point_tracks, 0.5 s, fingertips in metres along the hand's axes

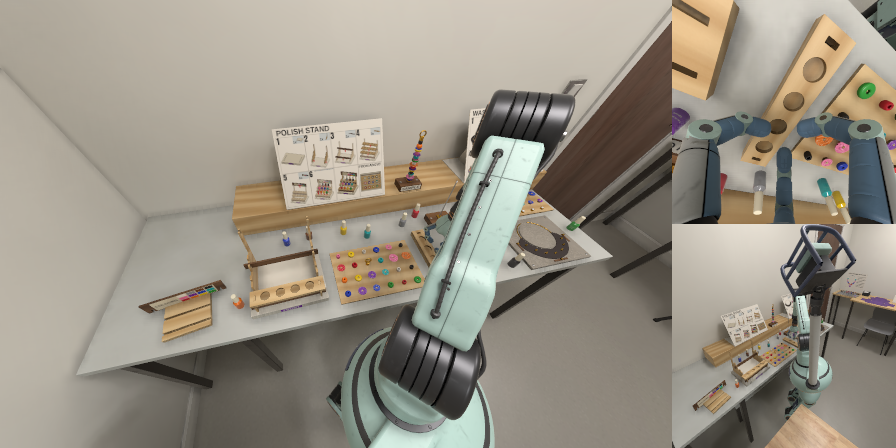R 376 84 844, -12 67 73, -97 7 -23, 32, tips 0 -24 133, 21 12 133, -21 12 132. Base. Head -43 49. Camera 1557, 0 -66 -75
0: (450.9, 223.9, 0.756)
1: (440.9, 244.6, 0.850)
2: (428.9, 245.9, 0.838)
3 thumb: (0.000, -0.024, 0.133)
4 index: (0.021, 0.012, 0.133)
5 middle: (-0.021, 0.012, 0.132)
base: (0.000, 0.000, 0.000)
head: (-0.751, 0.851)

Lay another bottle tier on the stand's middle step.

0: (451.3, 226.1, 0.765)
1: (441.6, 246.1, 0.859)
2: (429.8, 247.7, 0.846)
3 thumb: (0.000, -0.025, 0.133)
4 index: (0.021, 0.012, 0.132)
5 middle: (-0.021, 0.012, 0.133)
head: (-0.749, 0.851)
